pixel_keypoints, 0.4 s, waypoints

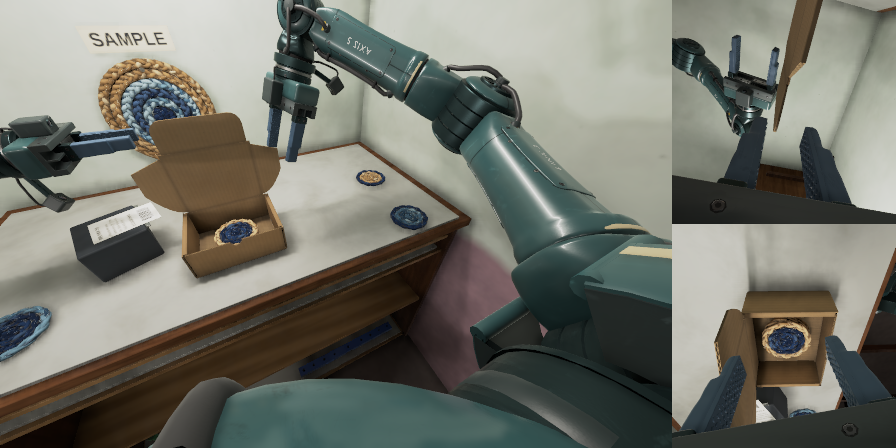R -109 -153 458, -28 81 51, 62 56 -55, 69. L -361 -146 393, 89 -29 34, -45 -59 67, 30. Base. Camera 395, 0 -75 -66

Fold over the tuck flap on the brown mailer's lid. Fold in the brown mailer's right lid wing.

R460273602437355572446372571 L198391500 B500500500
